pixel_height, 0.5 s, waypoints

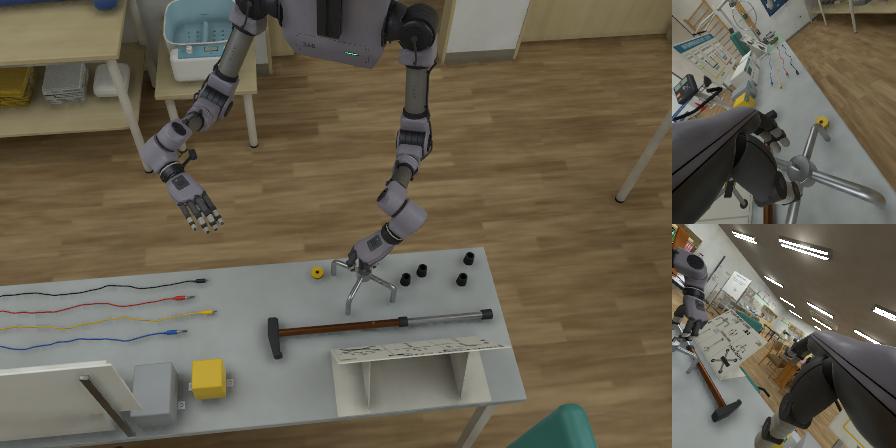R -316 1351 964, 36 82 -45, 51 -58 -64, 96, tips 15 -12 123, 26 105 124, 5 106 125, -16 106 122, -40 102 103. L 107 1526 944, 0 100 -1, 95 1 30, 51, tips 14 -14 124, 23 -79 126, 5 -80 125, -11 -41 64, -27 -38 58. Base. Camera 1669, 1 82 58, 100 -1 0

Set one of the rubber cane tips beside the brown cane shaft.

R208218318t500500500i500500500m500500500r500500500l500500500 L399253163501529499500i500500500m500500500r500500502l500500501 B500500500
